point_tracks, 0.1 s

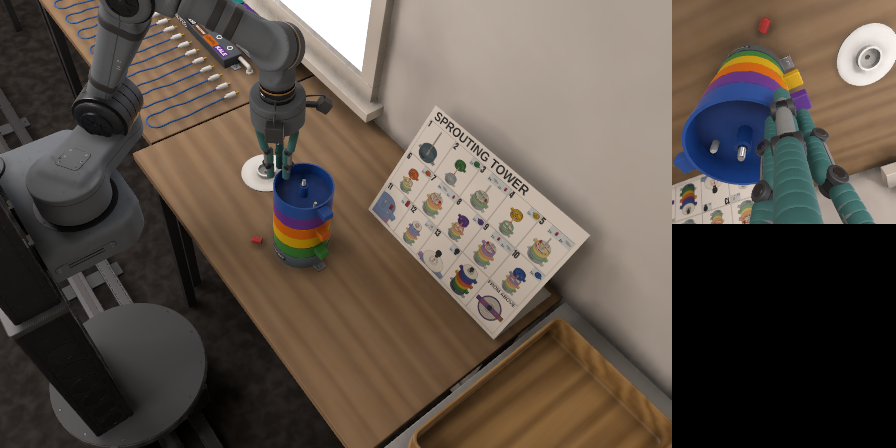R -116 -111 1167, -7 60 80, -84 -47 27, 20. Base. Camera 1092, 8 -60 -80
0: (277.2, 125.0, 1.071)
1: (285.9, 172.6, 1.161)
2: (269.9, 163.9, 1.172)
base: (0.000, 0.000, 0.000)

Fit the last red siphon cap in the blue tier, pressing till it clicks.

0: (276.8, 115.2, 1.051)
1: (285.7, 164.3, 1.142)
2: (269.3, 155.7, 1.152)
